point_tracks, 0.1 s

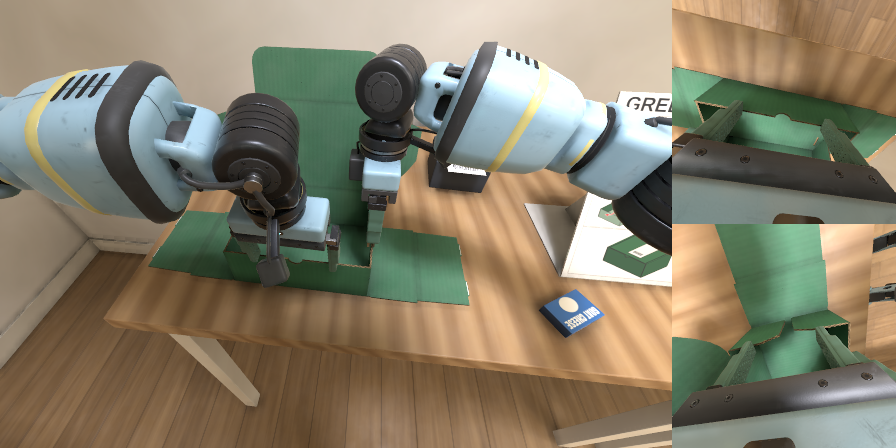R 64 -14 478, 0 72 69, -14 68 -72, 85. L -64 50 427, 2 56 83, -99 -11 10, 109. Base. Head 1 47. Camera 1301, 0 -68 -74
0: (382.1, 150.1, 0.395)
1: (374.9, 195.4, 0.515)
2: (372.2, 237.3, 0.440)
10: (277.3, 207.7, 0.327)
11: (250.5, 251.5, 0.433)
12: (335.3, 261.7, 0.420)
base: (0.000, 0.000, 0.000)
head: (0.010, 0.828)

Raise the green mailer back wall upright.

0: (380.5, 161.5, 0.396)
1: (373.1, 206.9, 0.514)
2: (371.0, 248.7, 0.436)
10: (279.6, 213.5, 0.340)
11: (252.7, 255.3, 0.445)
12: (335.5, 265.4, 0.433)
head: (0.012, 0.829)
